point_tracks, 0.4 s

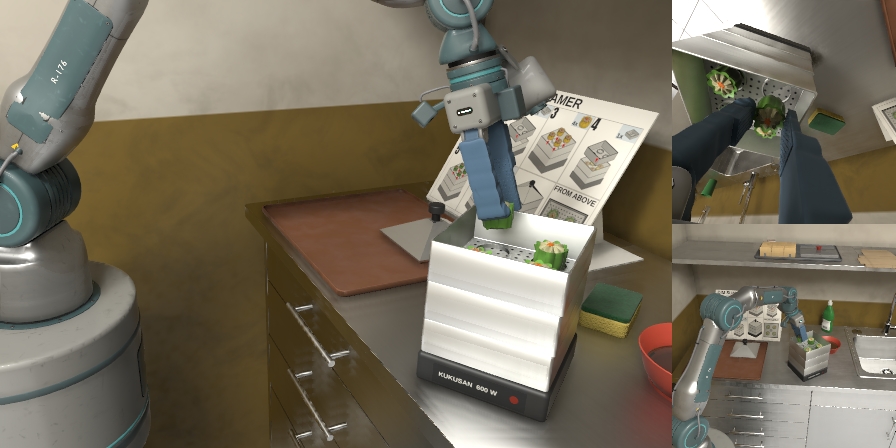R 207 -26 736, 27 94 19, 52 -31 80, 35. Camera 446, 2 -93 -37
0: (481.9, 106.3, 0.713)
1: (497.1, 208.6, 0.714)
2: (510.3, 196.1, 0.758)

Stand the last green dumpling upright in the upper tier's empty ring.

0: (477.8, 133.5, 0.726)
1: (493.5, 233.9, 0.726)
2: (506.6, 220.1, 0.770)
